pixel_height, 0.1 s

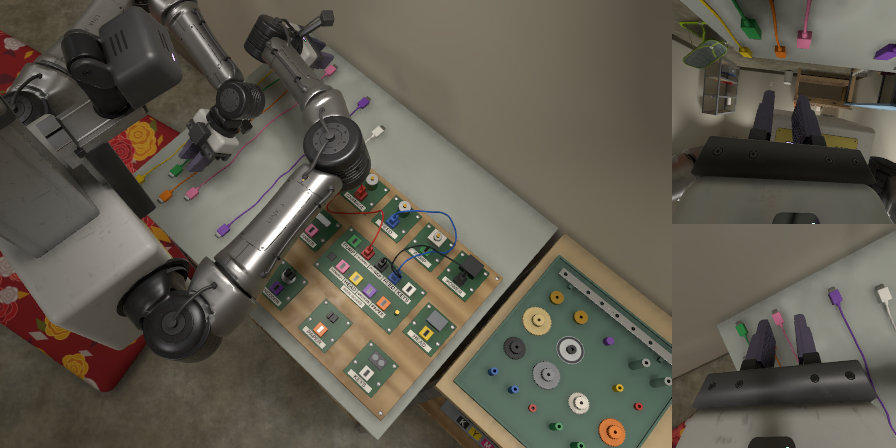R -22 1069 795, 60 72 34, 49 0 -87, 27. L -286 1082 541, -64 63 -43, 56 0 -83, 25. Base. Camera 1185, 1 94 35, 100 -1 0

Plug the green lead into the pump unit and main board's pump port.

R314044101508486489500 L183157090495491508500 B500500500
